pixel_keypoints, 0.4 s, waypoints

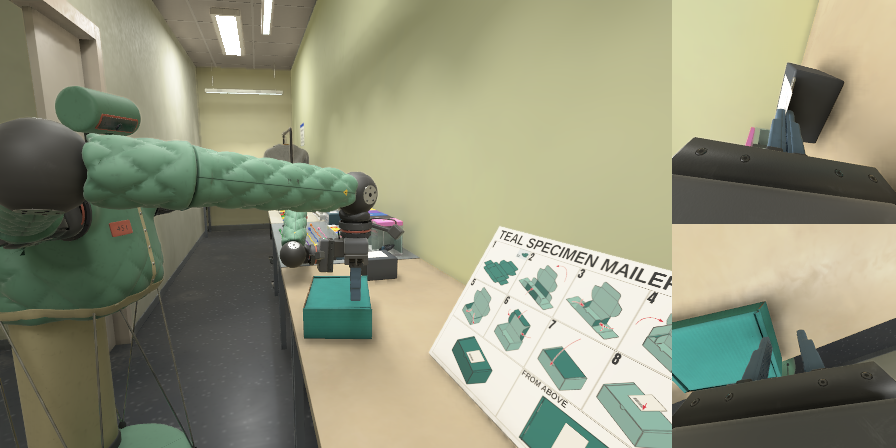R 41 143 788, 0 98 17, -2 17 -98, 36. L 60 107 1276, 98 3 22, -6 99 16, 0. Base. Camera 404, -1 -98 -17

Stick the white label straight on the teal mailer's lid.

R518516501 L483515492515531495517519494 B500500500
